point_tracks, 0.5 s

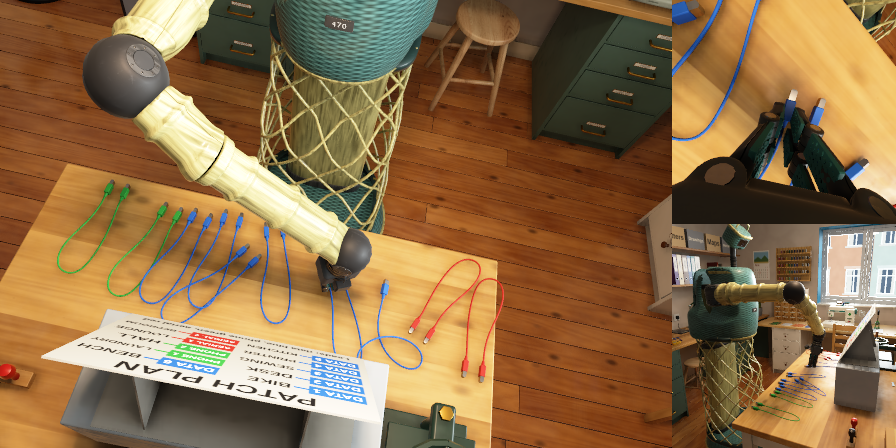R -17 126 1206, -18 32 93, 95 -18 25, 11. Base. Camera 1146, 12 -49 -86
0: (337.2, 264.8, 1.095)
1: (321.0, 279.3, 1.202)
2: (333.8, 276.5, 1.210)
base: (0.000, 0.000, 0.000)

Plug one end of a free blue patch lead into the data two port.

0: (352.3, 258.2, 1.067)
1: (323.7, 284.3, 1.150)
2: (329.7, 280.1, 1.163)
